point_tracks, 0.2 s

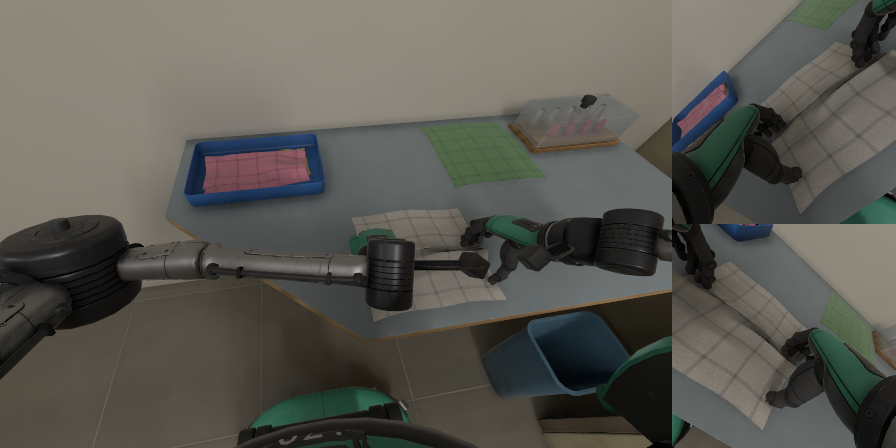R 280 68 523, -9 63 77, -28 -76 59, 70, tips 15 4 125, 21 90 125, 4 90 125, -12 88 121, -27 89 109. L 84 88 500, 7 62 79, 1 79 -62, 69, tips 15 -5 124, 21 -90 125, 4 -89 125, -12 -87 121, -28 -89 109. Base. Head -9 46. Camera 470, 2 -60 -80
0: (516.9, 217.9, 0.431)
1: (494.1, 278.5, 0.496)
2: (466.3, 239.5, 0.550)
3: (0.015, 0.004, 0.125)
4: (0.021, 0.090, 0.125)
5: (0.004, 0.090, 0.125)
6: (-0.012, 0.088, 0.121)
7: (-0.027, 0.089, 0.109)
10: (385.4, 232.3, 0.406)
11: (383.0, 293.2, 0.472)
12: (377.7, 249.9, 0.528)
13: (0.015, -0.005, 0.124)
14: (0.021, -0.090, 0.125)
15: (0.004, -0.089, 0.125)
16: (-0.012, -0.087, 0.121)
17: (-0.028, -0.089, 0.109)
base: (0.000, 0.000, 0.000)
head: (-0.150, 0.801)

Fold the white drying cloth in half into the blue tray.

0: (516.0, 216.7, 0.433)
1: (491.5, 275.2, 0.501)
2: (466.3, 239.7, 0.549)
3: (0.015, 0.008, 0.125)
4: (0.021, 0.085, 0.125)
5: (0.004, 0.085, 0.125)
6: (-0.012, 0.083, 0.121)
7: (-0.027, 0.085, 0.109)
10: (385.2, 231.1, 0.408)
11: (382.6, 289.2, 0.478)
12: (377.9, 250.6, 0.527)
13: (0.015, -0.009, 0.124)
14: (0.021, -0.084, 0.125)
15: (0.004, -0.083, 0.125)
16: (-0.012, -0.083, 0.121)
17: (-0.028, -0.085, 0.109)
head: (-0.153, 0.801)
